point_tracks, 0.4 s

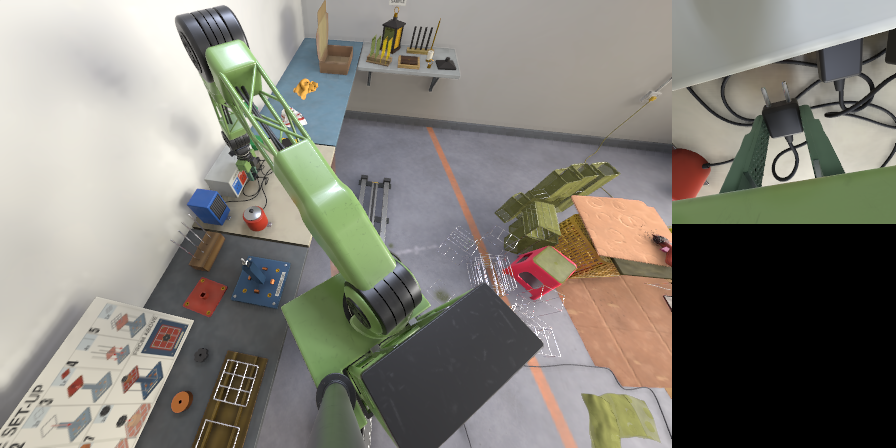R -427 -244 1164, 0 53 85, 17 -84 52, 36. Base. Camera 921, 0 -52 -85
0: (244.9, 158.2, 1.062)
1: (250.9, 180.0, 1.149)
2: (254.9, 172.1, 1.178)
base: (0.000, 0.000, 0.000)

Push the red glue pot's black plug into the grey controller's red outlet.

0: (243.5, 160.1, 1.074)
1: (249.8, 180.9, 1.164)
2: (253.0, 174.3, 1.188)
